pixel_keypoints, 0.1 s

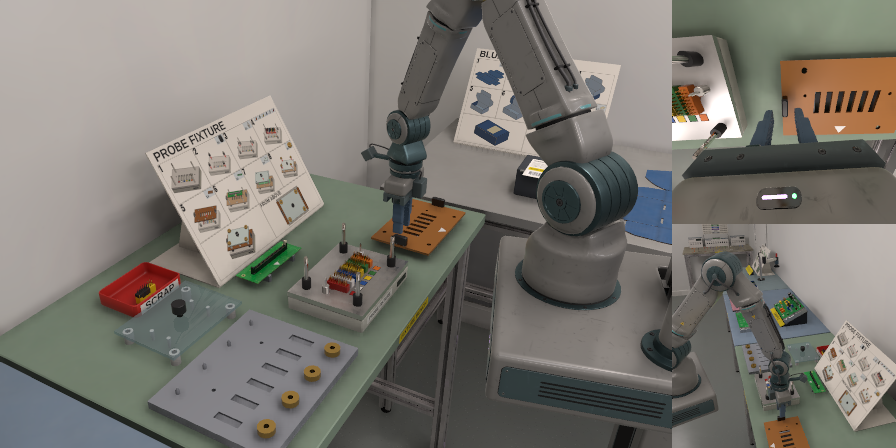R 142 0 1347, -1 88 48, 46 -42 78, 30. Base. Camera 725, 0 -88 -48

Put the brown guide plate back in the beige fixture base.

R567428503560511503569496503 B500500500
